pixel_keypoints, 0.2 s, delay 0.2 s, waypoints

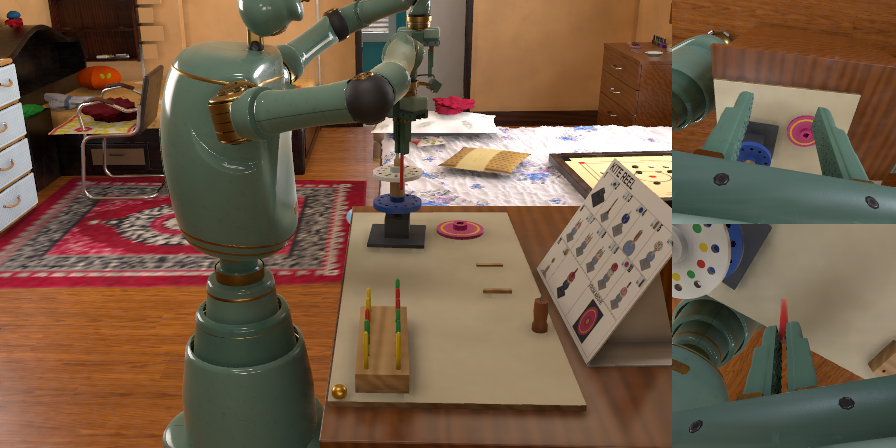R 148 -169 1716, 2 94 35, 66 25 -71, 7. L 226 -414 2099, 3 94 35, 98 3 -18, 52. Base. Camera 730, -3 -94 -35

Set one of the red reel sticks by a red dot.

R560280538557357536563360539 L581206500594273500568273500 B500501500
